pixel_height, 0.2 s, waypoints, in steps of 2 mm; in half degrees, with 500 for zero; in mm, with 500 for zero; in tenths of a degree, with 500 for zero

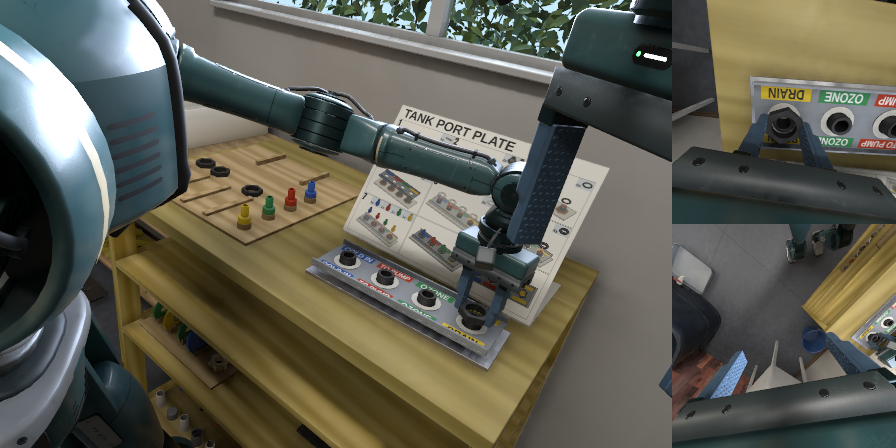R 148 116 193, 0 100 0, -21 0 98, 110. L 280 423 579, 0 100 0, -70 0 71, 43. Base. Camera 1341, 6 46 88, 99 -13 0

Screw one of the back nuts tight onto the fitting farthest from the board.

R595281613 L474310457500567499492 B500500500
